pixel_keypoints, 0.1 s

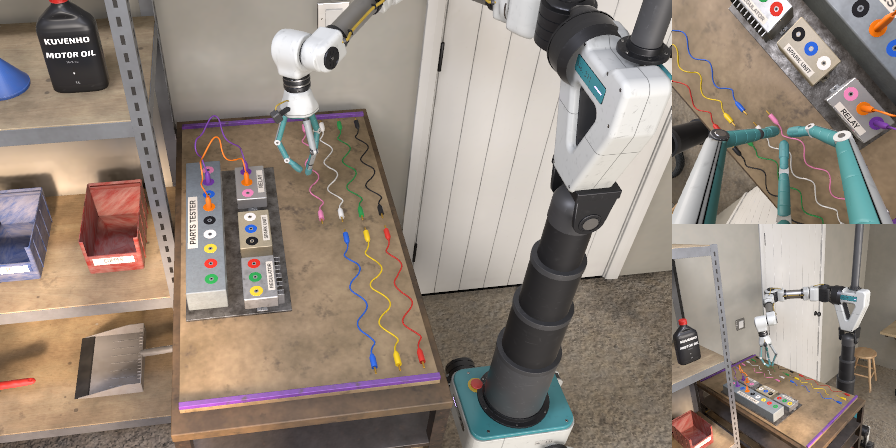R -72 -130 1689, 6 82 57, -44 -50 75, 14, tips 0 -15 198, 10 6 197, -11 7 197. Base. Camera 1229, 2 -72 -70

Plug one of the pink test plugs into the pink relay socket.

R479369532482442527481435525t500501500i499500500m501500500
